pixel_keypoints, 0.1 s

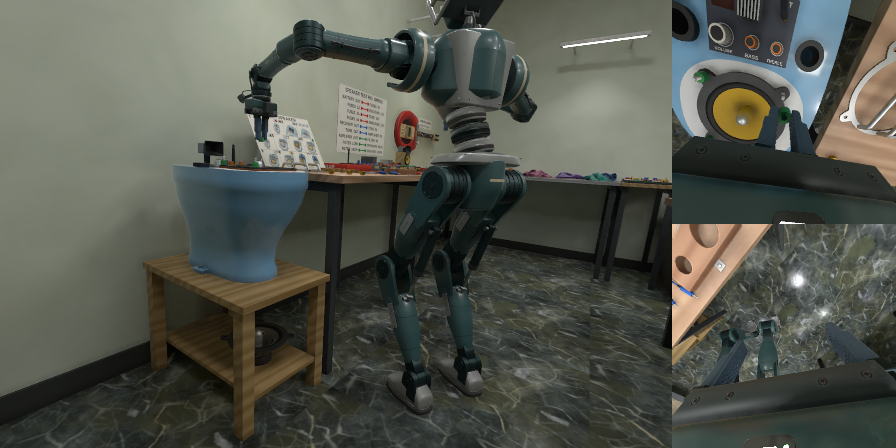R 556 -440 1564, -5 98 17, 91 -3 42, 110. L -266 -311 1203, -5 98 18, 60 -12 79, 17. Base. Camera 846, 5 -98 -18

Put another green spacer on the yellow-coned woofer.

R621317500607355500628359500 L425324502427377497423376508 B500500500
